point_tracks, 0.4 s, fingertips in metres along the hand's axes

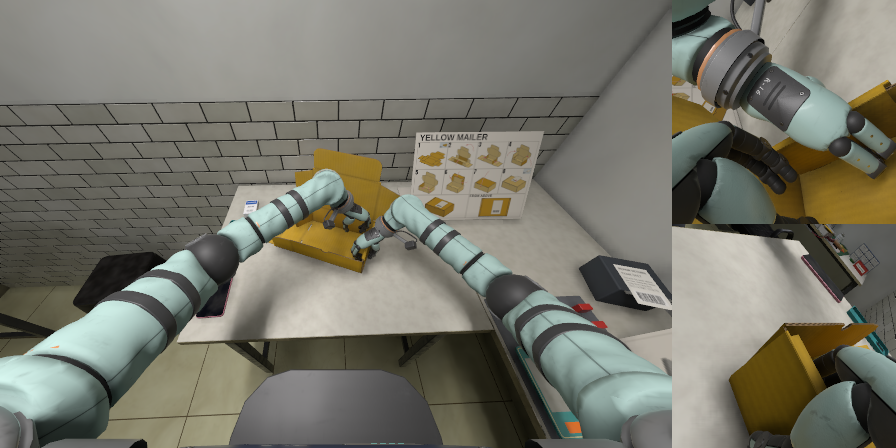R 88 101 697, 0 67 75, -99 10 -9, 19, tips 16 22 103, 17 57 103, 3 50 105. L 56 16 689, -11 56 82, -99 3 -16, 30, tips 13 -18 104, 18 -60 105, 4 -61 105. Base. Head 0 46. Camera 1464, 0 -66 -75
0: (367.2, 230.7, 0.607)
1: (369.2, 254.6, 0.699)
2: (357.0, 256.1, 0.695)
3 thumb: (0.016, 0.022, 0.103)
4 index: (0.017, 0.057, 0.103)
5 middle: (0.003, 0.050, 0.105)
10: (361.5, 203.6, 0.590)
11: (345.3, 228.5, 0.685)
12: (361.2, 227.9, 0.693)
13 thumb: (0.013, -0.018, 0.104)
14 index: (0.018, -0.060, 0.105)
15 middle: (0.004, -0.061, 0.105)
base: (0.000, 0.000, 0.000)
head: (0.000, 0.801)

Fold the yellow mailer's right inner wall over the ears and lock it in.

0: (367.1, 230.6, 0.608)
1: (369.9, 254.5, 0.699)
2: (356.3, 256.1, 0.695)
3 thumb: (0.013, 0.022, 0.104)
4 index: (0.018, 0.058, 0.105)
5 middle: (0.003, 0.057, 0.105)
10: (361.5, 202.6, 0.586)
11: (345.1, 227.8, 0.681)
12: (361.3, 227.2, 0.689)
13 thumb: (0.013, -0.017, 0.104)
14 index: (0.018, -0.061, 0.105)
15 middle: (0.004, -0.060, 0.105)
